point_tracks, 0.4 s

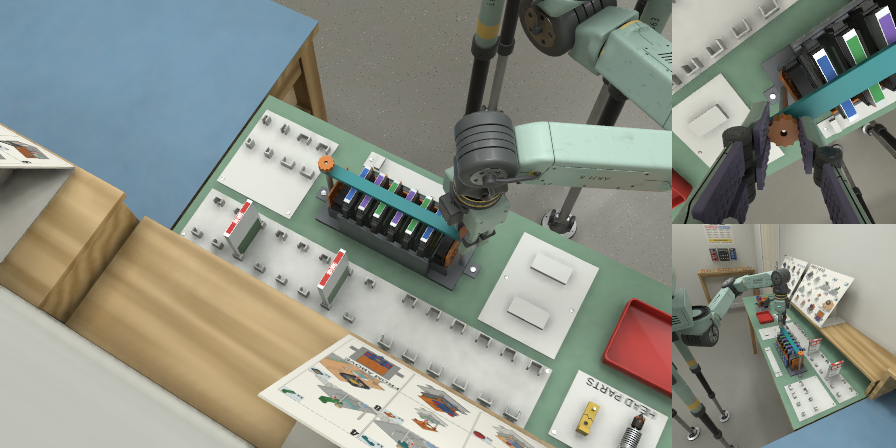R 191 10 1072, 8 39 92, -43 -82 38, 23. Base. Camera 1146, -9 -39 -92
0: (474.6, 195.2, 0.961)
1: (474.5, 242.5, 1.063)
2: (459.7, 218.1, 1.080)
base: (0.000, 0.000, 0.000)

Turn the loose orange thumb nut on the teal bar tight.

0: (474.6, 194.5, 0.962)
1: (475.3, 246.9, 1.061)
2: (458.9, 212.4, 1.083)
